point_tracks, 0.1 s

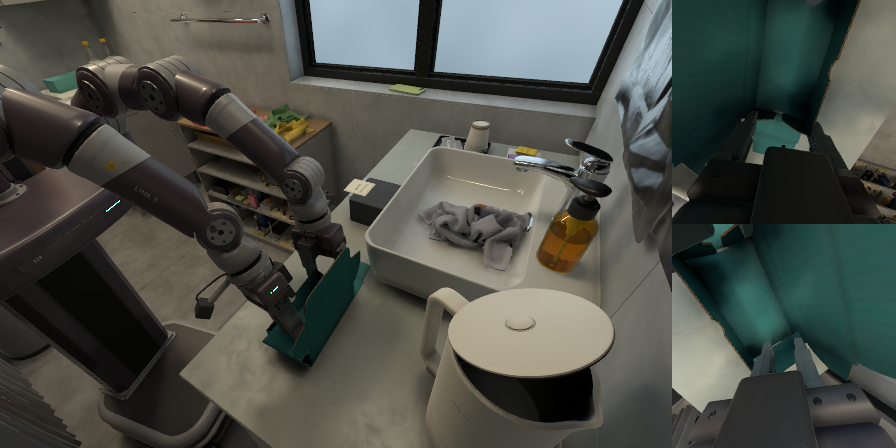R -77 182 558, 43 80 42, 63 7 -77, 30. L -16 106 670, 19 82 54, -85 -13 50, 74. Base. Camera 559, -7 -76 -64
0: (255.1, 276.4, 0.507)
1: (284.6, 321.4, 0.577)
2: (299.4, 330.4, 0.538)
10: (314.5, 226.9, 0.605)
11: (309.3, 268.5, 0.693)
12: (346.6, 277.7, 0.646)
base: (0.000, 0.000, 0.000)

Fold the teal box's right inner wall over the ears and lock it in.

0: (252.6, 283.0, 0.501)
1: (284.7, 324.6, 0.574)
2: (296.1, 338.3, 0.532)
10: (317.1, 229.8, 0.607)
11: (311.2, 270.6, 0.695)
12: (347.4, 280.1, 0.650)
